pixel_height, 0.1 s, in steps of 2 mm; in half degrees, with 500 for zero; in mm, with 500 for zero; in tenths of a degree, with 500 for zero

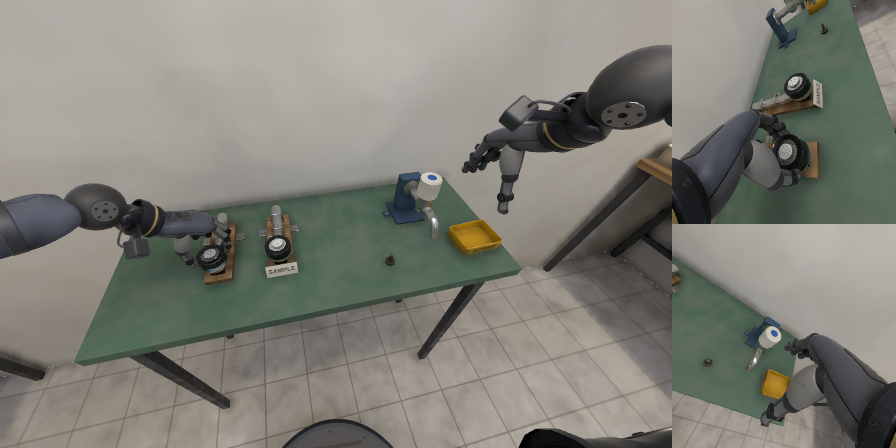R 270 284 373, 0 100 0, -12 0 99, 96, tips 15 -12 123, 21 106 124, 4 106 125, -13 107 122, -28 104 102. L -285 463 354, 0 100 0, -75 0 -67, 53, tips 16 -12 124, 24 -80 125, 6 -80 125, -10 -42 56, -22 -42 51. Base. Camera 1388, 0 72 70, 100 0 0

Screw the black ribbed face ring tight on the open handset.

R484184552 L210253463501538500485t501473495i499514498m500513497r500500500l500500500 B500500500
